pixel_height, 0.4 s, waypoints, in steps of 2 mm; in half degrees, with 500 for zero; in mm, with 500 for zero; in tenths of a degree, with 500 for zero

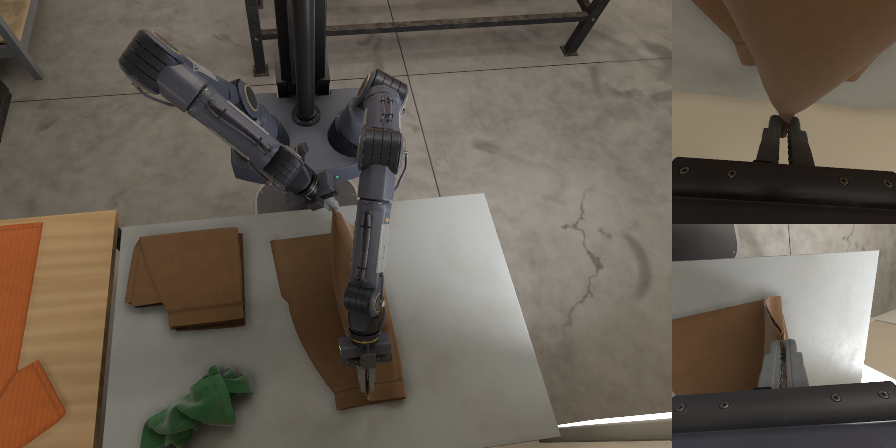R 31 986 543, 50 87 7, 86 -50 10, 4. L 116 1085 128, 8 71 -70, 99 0 12, 8. Base. Camera 1998, 4 89 45, 100 -4 0

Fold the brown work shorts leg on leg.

R323208499500500498497 L364385452500500496496 B500500500
